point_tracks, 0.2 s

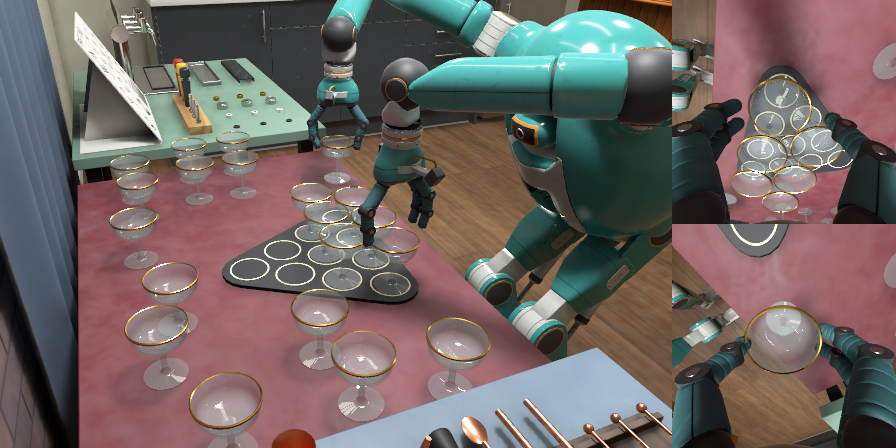R 3 -186 1245, -1 88 48, -98 -11 17, 72, tips 0 -46 145, 12 43 146, -12 43 146. L 95 5 896, -1 87 50, -79 29 -53, 91, tips 0 55 145, 12 -54 146, -12 -53 147. Base. Camera 1290, 1 -87 -49
0: (337.2, 88.2, 1.187)
1: (356.2, 142.6, 1.238)
2: (316.7, 139.2, 1.253)
3: (0.000, -0.046, 0.145)
4: (0.012, 0.043, 0.146)
5: (-0.012, 0.043, 0.146)
10: (398.7, 157.9, 0.836)
11: (367.3, 236.4, 0.867)
12: (417.7, 216.1, 0.926)
13: (0.000, 0.055, 0.145)
14: (0.012, -0.054, 0.146)
15: (-0.012, -0.053, 0.147)
base: (0.000, 0.000, 0.000)

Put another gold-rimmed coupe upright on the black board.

0: (337.9, 88.8, 1.156)
1: (354.2, 144.3, 1.207)
2: (320.1, 141.2, 1.221)
3: (0.000, -0.037, 0.145)
4: (0.012, 0.035, 0.146)
5: (-0.012, 0.036, 0.146)
10: (395.0, 157.4, 0.822)
11: (360.6, 235.4, 0.857)
12: (417.5, 218.2, 0.907)
15: (-0.012, -0.054, 0.146)
